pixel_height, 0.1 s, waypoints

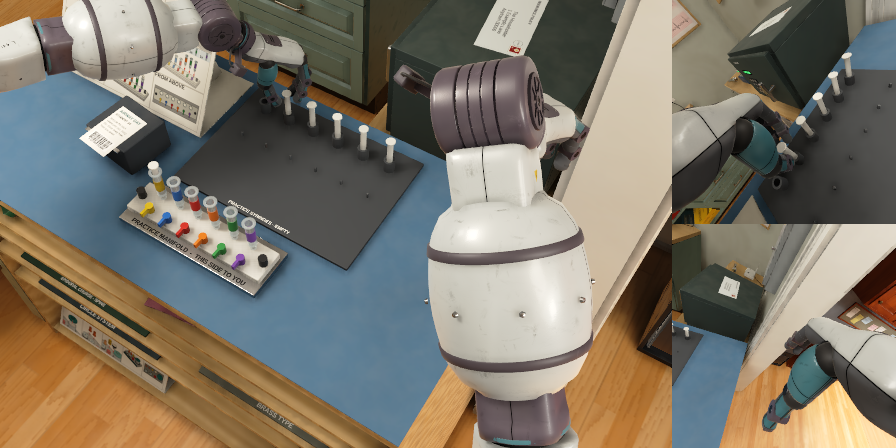R 201 697 546, 0 100 0, 76 0 65, 119, tips 21 -14 152, 30 130 154, 6 130 155. L -121 1100 1093, 0 100 0, -88 0 -47, 20, tips 22 -38 153, 34 -79 155, 9 -77 155. Base. Camera 1189, -1 82 57, 100 2 0

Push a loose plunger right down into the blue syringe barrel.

R513180492500500500500t500500500i500500500m500500500 L284094090500500500480t499489500i500511500m500511500 B500500500
